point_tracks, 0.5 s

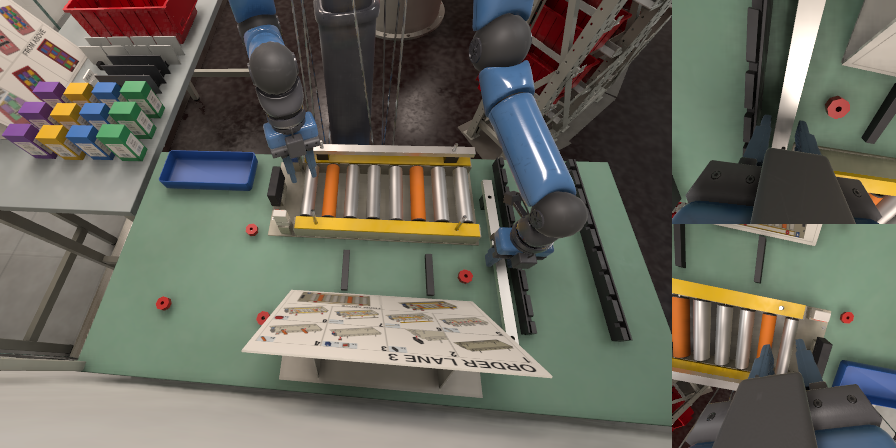R -72 -112 663, 12 60 79, -95 29 -8, 33. L 374 82 699, 6 43 90, -100 -4 9, 36. Base. Camera 730, -6 -43 -90
0: (288.2, 123.6, 0.568)
1: (313.4, 167.8, 0.665)
2: (289.6, 174.7, 0.661)
10: (525.3, 238.5, 0.591)
11: (486.6, 258.2, 0.702)
12: (512.2, 259.5, 0.696)
base: (0.000, 0.000, 0.000)

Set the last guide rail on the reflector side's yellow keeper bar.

0: (288.3, 124.0, 0.568)
1: (313.5, 168.2, 0.665)
2: (289.7, 175.0, 0.661)
10: (524.5, 239.8, 0.594)
11: (491.7, 259.7, 0.703)
12: (505.9, 260.4, 0.700)
